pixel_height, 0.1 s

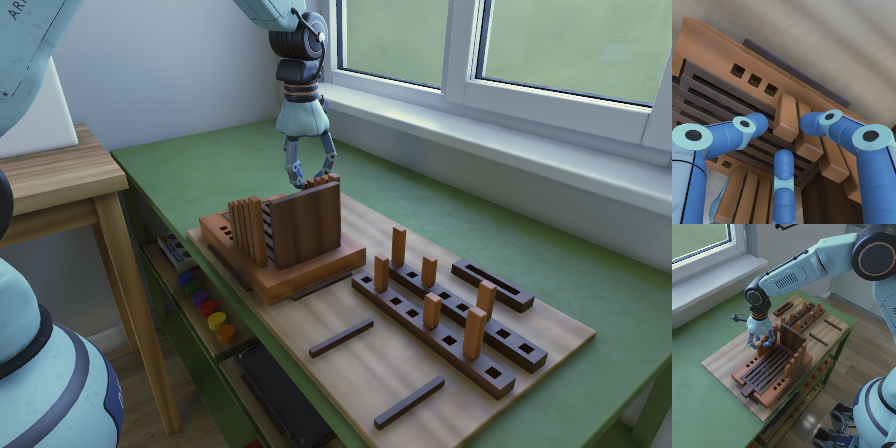R -66 321 788, -1 100 2, 60 2 -80, 31, tips 0 -24 146, 21 12 146, -20 12 146. Base. Camera 466, -1 47 88, 100 2 0

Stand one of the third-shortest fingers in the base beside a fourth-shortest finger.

R307162178500500500499t500500500i501500500m499500500
